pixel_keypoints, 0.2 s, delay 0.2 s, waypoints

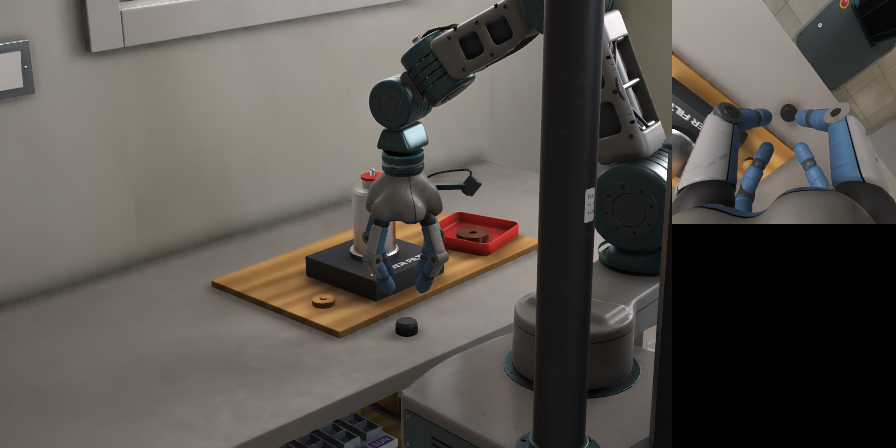R 100 75 1627, 4 94 34, -72 26 -64, 50, tips 0 -35 158, 34 0 157, 0 34 157, -34 0 157. Base. Camera 702, -3 -94 -33

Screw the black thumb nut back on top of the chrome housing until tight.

R568500504581603508557629499t500500500i501500500m500501500r499500500
